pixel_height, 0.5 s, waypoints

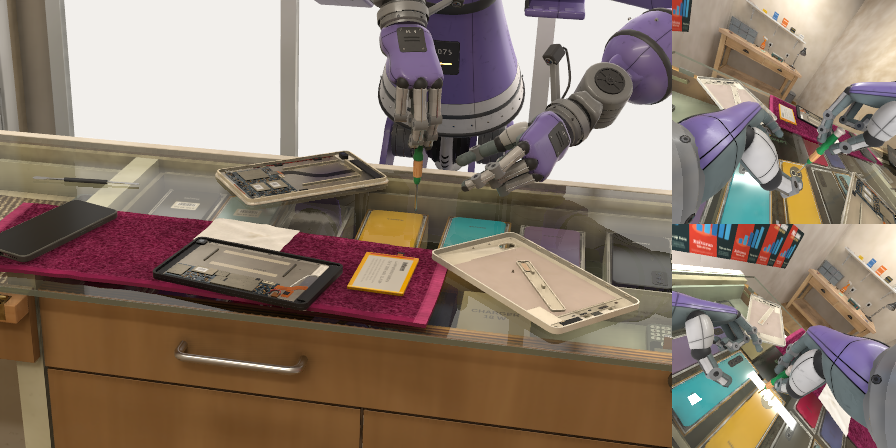R 115 435 1312, 0 100 -1, 14 -1 -99, 6, tips 14 36 124, 24 58 125, 6 56 125, -10 42 58. L 180 479 1306, -89 45 3, 3 -1 100, 48, tips 15 -4 123, 15 -90 124, 7 -44 74, -10 -40 66. Camera 538, 1 39 92, 100 -2 0

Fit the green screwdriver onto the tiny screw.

R417152081494500502496t500503499i499497499m500498499r500499503 L467170059t500499500i500500500m500500500r500500500
